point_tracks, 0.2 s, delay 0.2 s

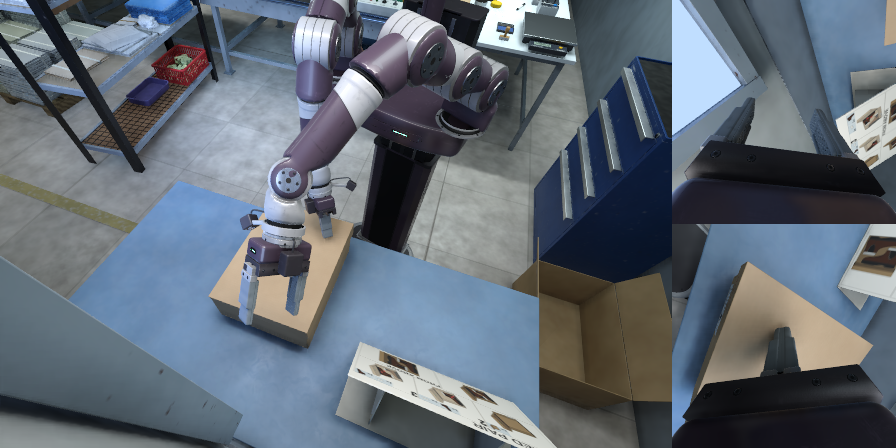R -26 25 956, 13 88 46, 32 40 -86, 0. L -111 145 555, -18 97 18, 75 2 67, 78. Base. Camera 1727, 4 -59 -80
0: (319.8, 193.8, 0.901)
1: (325.1, 230.3, 0.965)
2: (327.1, 233.2, 0.947)
10: (280.4, 241.1, 0.533)
11: (293.6, 304.7, 0.588)
12: (242.4, 313.8, 0.522)
base: (0.000, 0.000, 0.000)

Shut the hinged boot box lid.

0: (319.6, 196.2, 0.910)
1: (324.9, 232.2, 0.973)
2: (326.9, 235.1, 0.956)
10: (280.3, 241.3, 0.533)
11: (293.6, 304.8, 0.588)
12: (242.3, 314.0, 0.522)
